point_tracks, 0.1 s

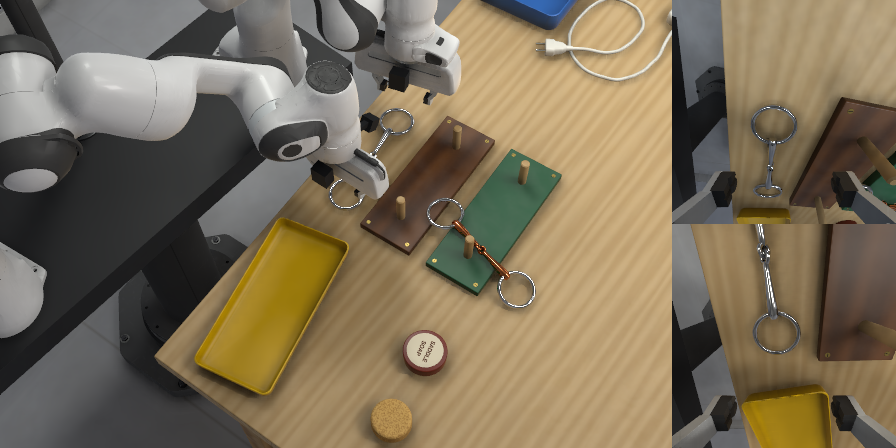R 6 -82 1576, 6 51 86, 79 51 -36, 80. L 132 -254 1673, 1 62 78, 91 32 -27, 80. Camera 1418, -7 -50 -86
0: (334.0, 138.1, 1.472)
1: (316.7, 164.0, 1.593)
2: (360.5, 191.2, 1.558)
10: (408.0, 40.3, 1.579)
11: (428.9, 97.3, 1.659)
12: (380.1, 82.5, 1.686)

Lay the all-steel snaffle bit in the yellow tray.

0: (338.4, 133.8, 1.500)
1: (319.9, 162.3, 1.619)
2: (367.0, 183.5, 1.587)
10: (402.0, 46.3, 1.590)
11: (420.5, 104.6, 1.669)
12: (374.1, 86.3, 1.698)
